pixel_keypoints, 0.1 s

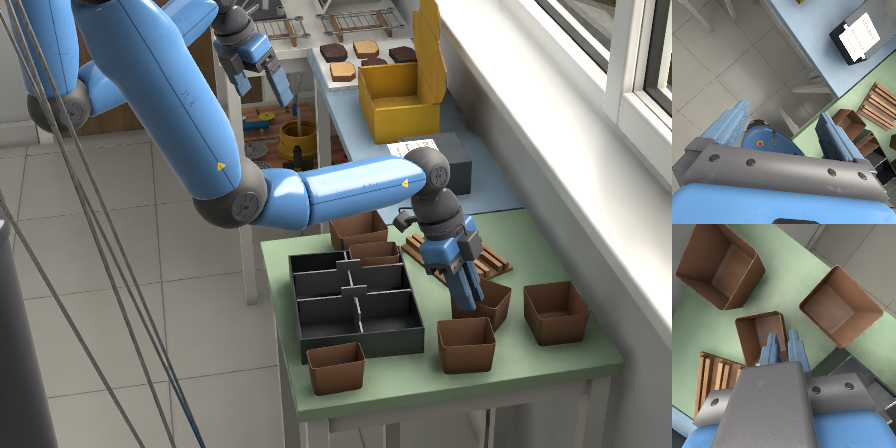R 206 114 1611, 35 85 39, -54 52 -66, 16. L -130 -238 1873, 30 67 68, 76 26 -60, 94. Base. Camera 1816, -3 -84 -54

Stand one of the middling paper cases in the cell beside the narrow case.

R607511500635600499626618501 L403224500 B500500500
